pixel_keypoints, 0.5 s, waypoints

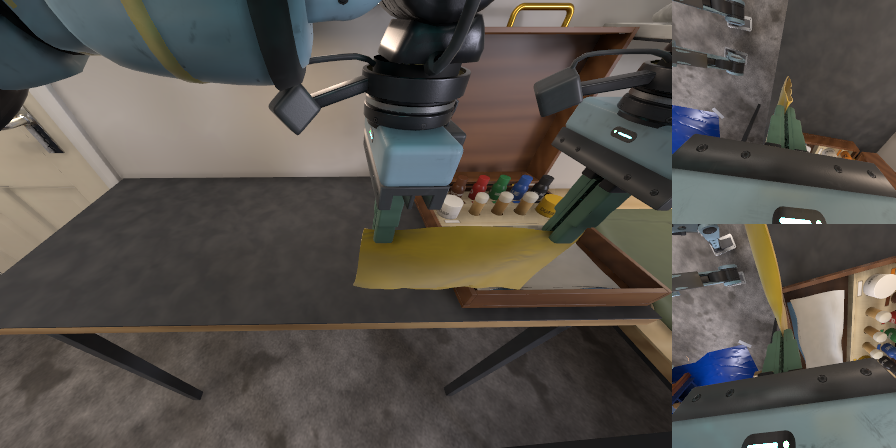R 255 6 252, 0 73 69, 1 -69 73, 2. L 53 5 253, 0 73 69, -1 -68 73, 2. Base. Head 0 43. Camera 362, 0 -73 -68

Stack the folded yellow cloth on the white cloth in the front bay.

R832339501730515507718498494 L568339501545498494547514507 B490421499 E500500
